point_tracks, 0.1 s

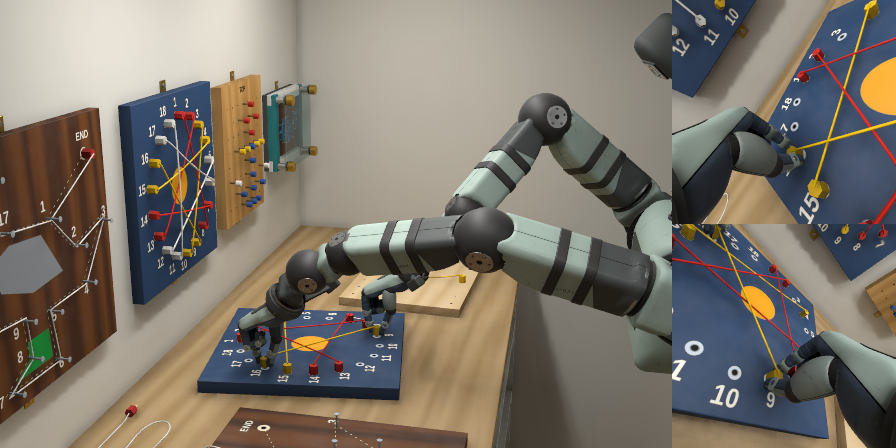R 75 188 1622, -5 97 25, -89 -16 43, 2, tips 14 29 105, 13 49 106, 6 38 53, -8 37 47. L -121 224 1492, 2 95 32, 89 13 -44, 2, tips 13 -29 106, 13 -49 106, 5 -38 52, -8 -36 47. Base. Camera 1482, -1 -96 -27
0: (380.3, 263.6, 1.591)
1: (381.5, 327.8, 1.617)
2: (370.7, 325.3, 1.626)
3: (0.014, 0.029, 0.105)
4: (0.013, 0.049, 0.106)
5: (0.006, 0.038, 0.053)
6: (-0.008, 0.037, 0.047)
10: (259.7, 290.8, 1.454)
11: (268.3, 358.2, 1.487)
12: (257.3, 355.7, 1.497)
13: (0.013, -0.029, 0.106)
14: (0.013, -0.049, 0.106)
15: (0.005, -0.038, 0.052)
16: (-0.008, -0.036, 0.047)
base: (0.000, 0.000, 0.000)

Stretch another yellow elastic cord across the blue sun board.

0: (379.7, 265.4, 1.593)
1: (381.2, 329.4, 1.619)
2: (371.1, 327.2, 1.627)
3: (0.014, 0.048, 0.098)
4: (0.017, 0.029, 0.098)
6: (-0.008, 0.036, 0.047)
10: (259.1, 294.4, 1.454)
11: (267.7, 361.7, 1.488)
12: (257.5, 359.3, 1.497)
13: (0.013, -0.050, 0.098)
14: (0.017, -0.027, 0.098)
16: (-0.008, -0.036, 0.046)
